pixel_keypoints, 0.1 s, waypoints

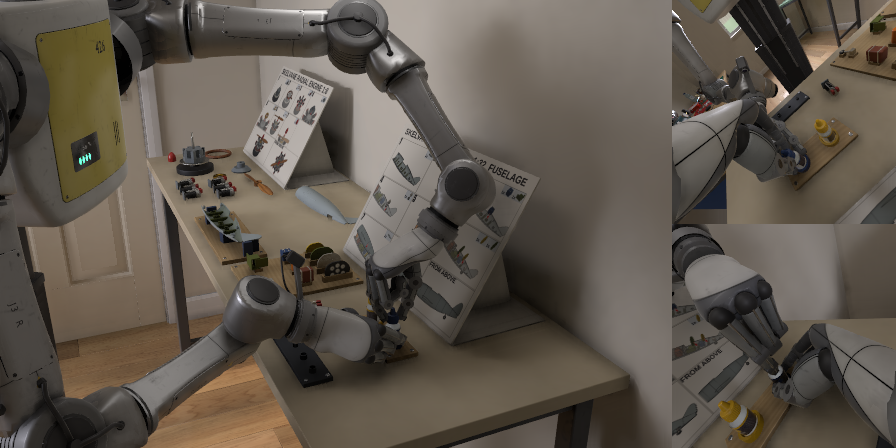R 87 178 1089, 59 22 78, 74 24 -63, 8, tips 16 33 134, 18 67 135, 7 48 68, -11 46 60. L 88 140 1080, 2 93 36, 98 -10 20, 4, tips 16 -35 134, 18 -63 135, 7 -48 68, -11 -47 60. Base. Camera 597, -2 -93 -37

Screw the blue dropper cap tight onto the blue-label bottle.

R510656500548664498558670502t503521493i502480493m500500500r500499501 L554527498560631496547629505t501482494i502517493m500501500r500501500 B500500500
